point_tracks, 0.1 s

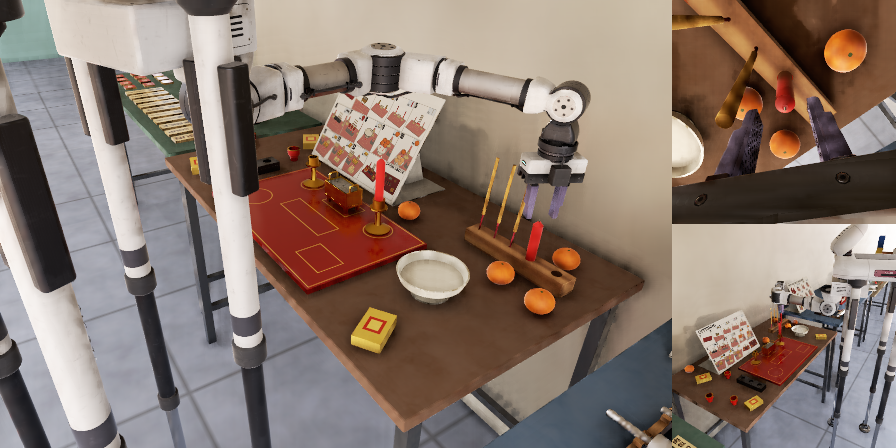R 412 -25 1012, -1 86 50, 100 -2 5, 42. Base. Camera 631, 1 -87 -50
0: (553.7, 154.8, 0.952)
1: (525.0, 210.7, 1.010)
2: (555.0, 210.2, 1.014)
base: (0.000, 0.000, 0.000)

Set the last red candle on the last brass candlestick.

0: (550.2, 169.2, 0.966)
1: (522.2, 223.5, 1.025)
2: (551.8, 222.9, 1.029)
